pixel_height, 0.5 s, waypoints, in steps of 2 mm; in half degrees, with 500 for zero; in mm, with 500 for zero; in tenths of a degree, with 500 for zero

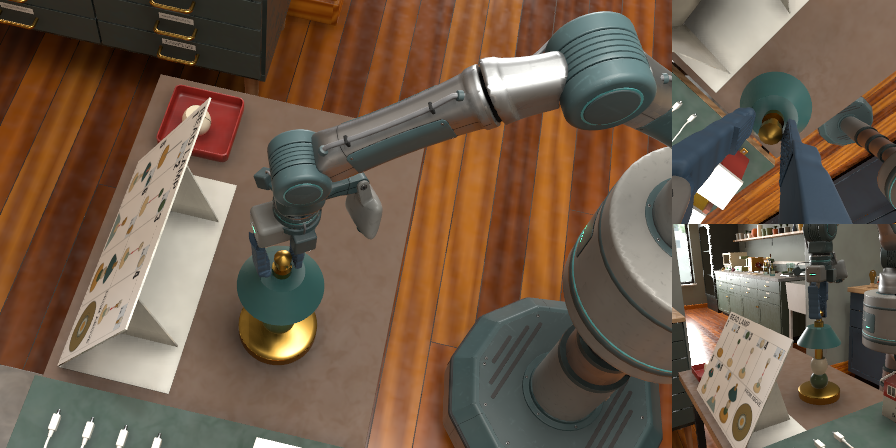R 37 1209 601, 1 100 0, 94 -1 35, 37. Base. Camera 2241, 7 88 48, 100 -8 0

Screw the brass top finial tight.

R285252516499404500484
